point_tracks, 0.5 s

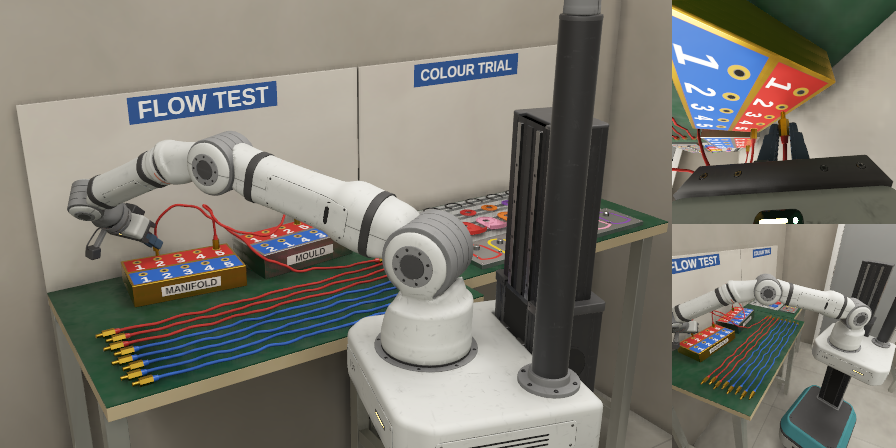R -411 42 1735, 39 40 83, -85 -17 49, 14. Base. Camera 1532, -2 -94 -35
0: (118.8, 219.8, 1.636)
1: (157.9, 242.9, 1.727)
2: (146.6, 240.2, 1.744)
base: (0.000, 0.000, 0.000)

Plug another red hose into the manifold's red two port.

0: (118.6, 227.0, 1.638)
1: (155.7, 248.5, 1.732)
2: (149.0, 246.8, 1.742)
